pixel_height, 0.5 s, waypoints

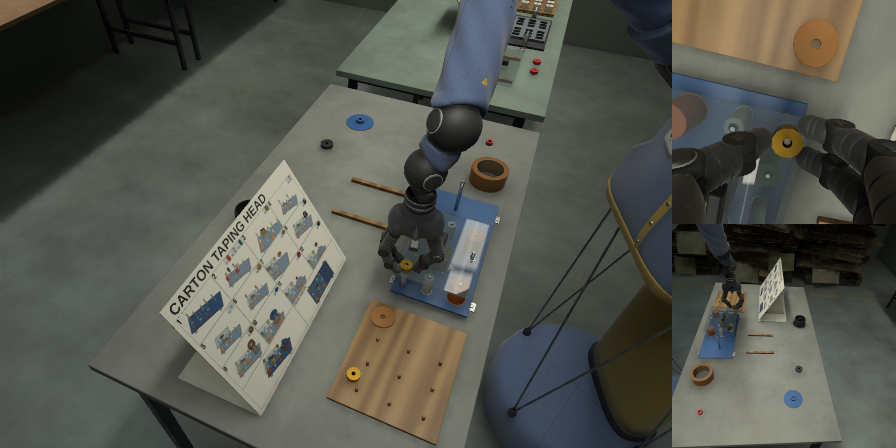R 161 801 643, 0 100 0, -97 0 24, 20, tips 0 -21 177, 15 21 178, -15 22 178. Base. Camera 903, 0 73 69, 100 0 0

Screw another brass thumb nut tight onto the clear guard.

R407263102500550500482t500515495i500489497m500489496 B500500500
